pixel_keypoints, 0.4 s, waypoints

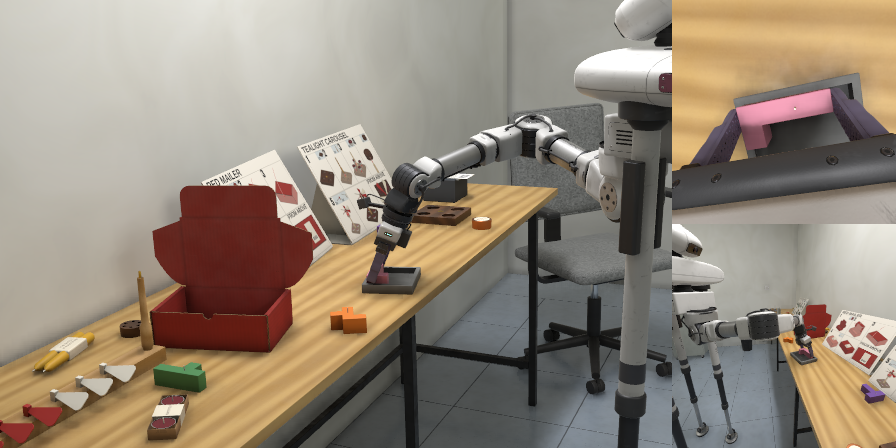R 92 105 2013, -32 90 30, 22 -24 95, 94. Base. Camera 639, -5 -97 -25

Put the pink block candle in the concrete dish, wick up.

R557498500534581497544556504 B500500500
